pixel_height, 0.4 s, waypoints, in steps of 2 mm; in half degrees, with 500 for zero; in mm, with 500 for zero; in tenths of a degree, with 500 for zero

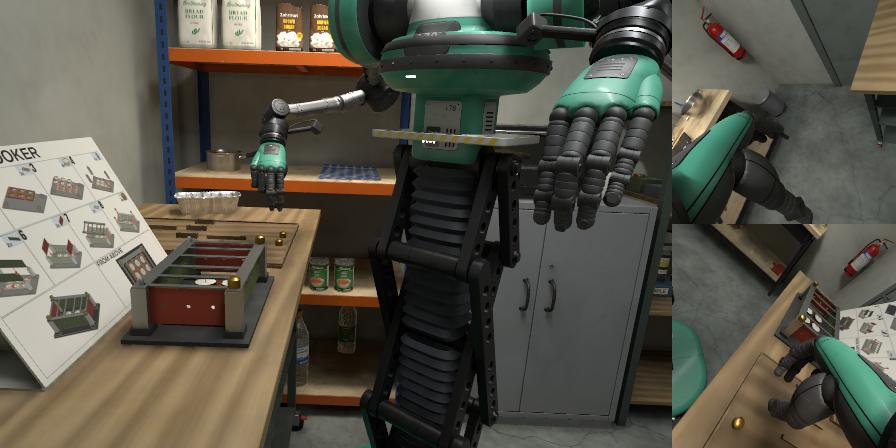R -128 210 1029, 0 100 -1, 2 -1 -100, 28, tips 15 25 124, 24 68 126, 7 68 125, -10 40 66, -21 39 59. L 220 76 419, 1 100 0, 66 0 75, 96, tips 15 12 123, 21 -106 124, 4 -106 125, -13 -107 122, -28 -104 102. Base. Camera 1191, 1 24 97, 100 -3 0

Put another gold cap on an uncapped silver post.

R279222462501500500499t501500500m500500500r500500500l500500500 L569203557500500500500 B500500500
